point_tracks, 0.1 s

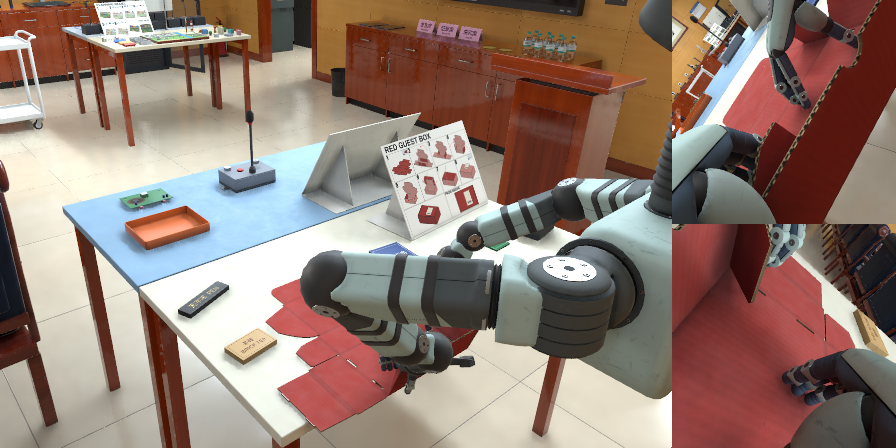R 174 263 1338, -2 94 35, -93 12 -35, 81, tips 13 -9 104, 18 88 105, 4 88 105, -11 89 102. L 131 308 1182, -7 82 57, 36 56 -75, 50, tips 13 -8 105, 18 -71 105, 3 -71 105, -10 -71 102. Base. Camera 1629, 2 -89 -45
0: (414.2, 291.1, 1.296)
1: (430.1, 334.1, 1.356)
2: (391.3, 342.3, 1.320)
3: (0.013, -0.009, 0.104)
4: (0.018, 0.088, 0.105)
5: (0.004, 0.088, 0.105)
6: (-0.011, 0.089, 0.102)
10: (408.2, 333.6, 1.114)
11: (407.8, 389.1, 1.156)
12: (392.5, 362.9, 1.209)
13: (0.013, -0.008, 0.105)
14: (0.018, -0.071, 0.105)
15: (0.003, -0.071, 0.105)
16: (-0.010, -0.071, 0.102)
base: (0.000, 0.000, 0.000)

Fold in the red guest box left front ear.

0: (412.7, 295.0, 1.300)
1: (430.7, 337.0, 1.359)
2: (391.8, 346.5, 1.326)
5: (0.000, 0.094, 0.105)
6: (-0.011, 0.088, 0.102)
10: (392.5, 337.2, 1.089)
11: (390.2, 391.7, 1.138)
12: (379.2, 362.7, 1.190)
14: (0.018, -0.070, 0.105)
